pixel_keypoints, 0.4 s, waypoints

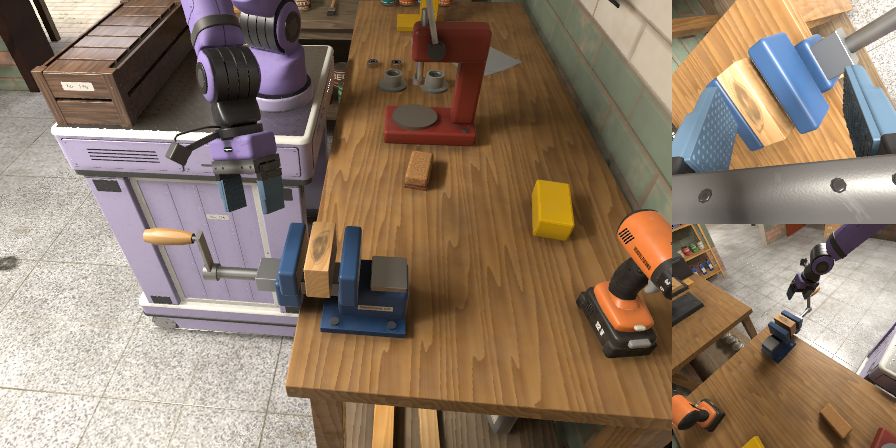R -127 -33 705, 14 96 26, -79 -5 62, 76. Camera 1584, -2 -72 -69

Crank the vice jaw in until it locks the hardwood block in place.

R330346498366465495355452528
